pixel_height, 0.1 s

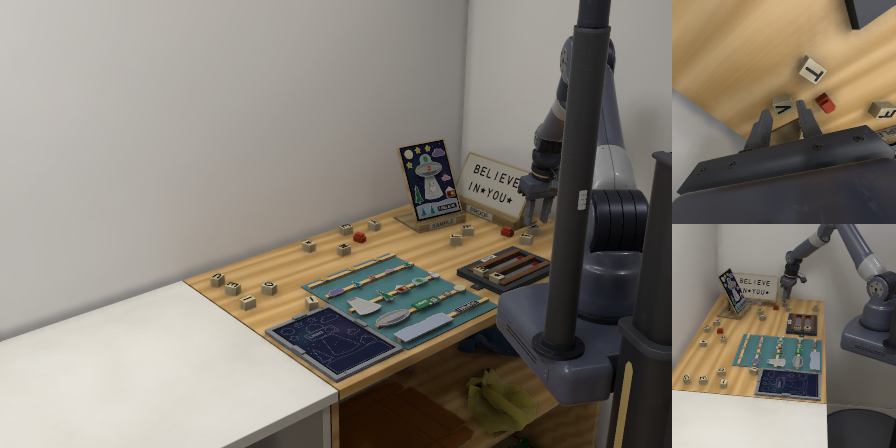R 499 798 1889, -6 99 12, -94 -1 -35, 37. Base. Camera 844, -1 39 92, 100 1 0

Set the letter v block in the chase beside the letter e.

R534223031500500500500 B500500500
